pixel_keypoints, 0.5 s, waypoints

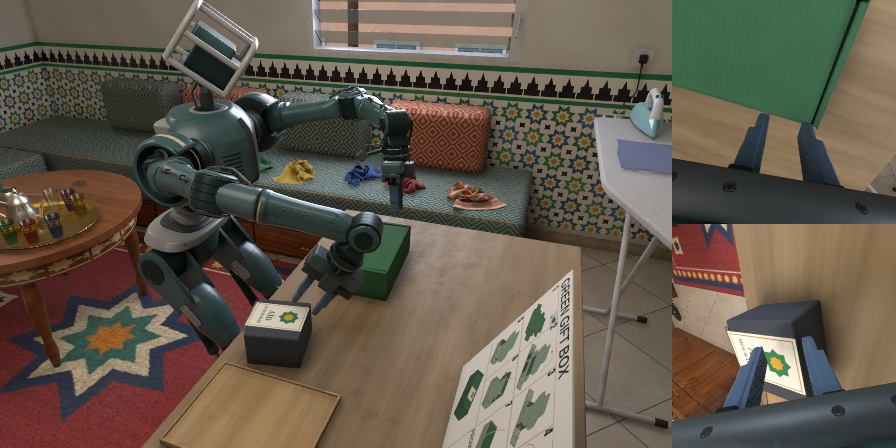R -58 160 1045, -55 69 47, 82 55 15, 38. L 154 -45 1302, 5 95 30, 34 -30 89, 31. Base. Camera 725, -2 -88 -47

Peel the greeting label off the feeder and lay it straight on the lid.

R501560503 L558402500
